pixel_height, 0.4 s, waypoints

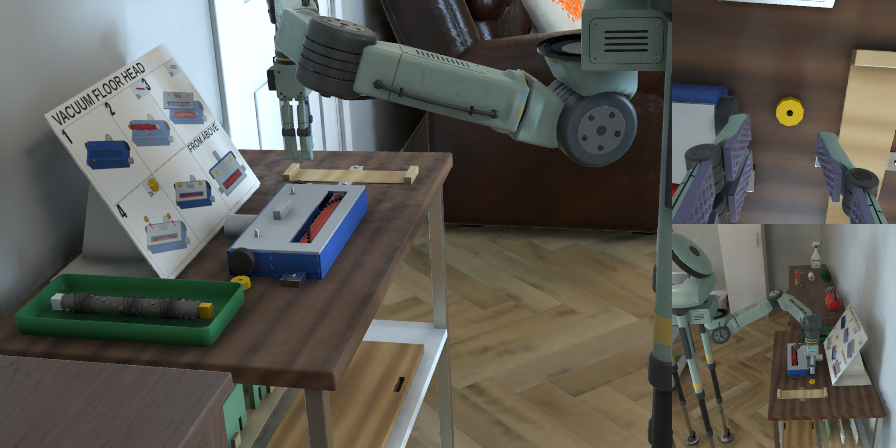R -104 602 1824, 0 100 -1, 21 1 98, 46. Base. Camera 696, -3 38 92, 100 8 0

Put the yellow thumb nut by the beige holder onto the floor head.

R303151078501479501500 B500500500
